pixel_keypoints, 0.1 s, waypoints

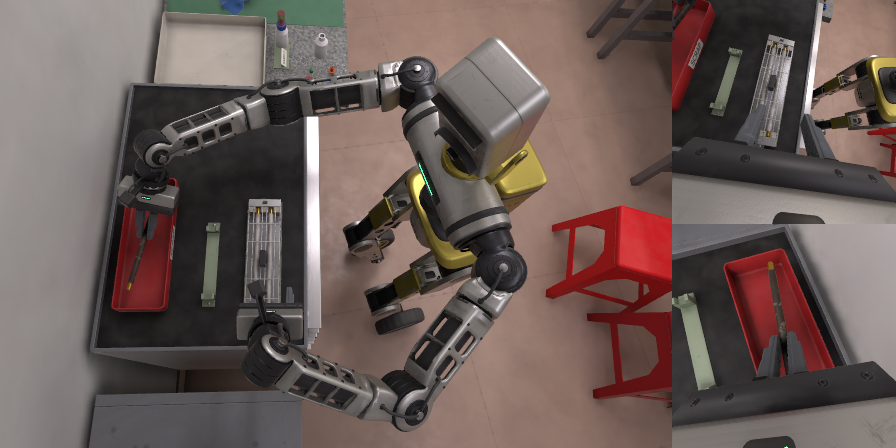R -421 18 1018, -30 80 52, -95 -22 -20, 11. L -122 136 893, -8 -34 94, 100 1 9, 50. Base. Camera 1058, 9 -34 -94

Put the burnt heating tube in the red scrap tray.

R318452526319520523308517525 L433655500455603500419603500 B500500500
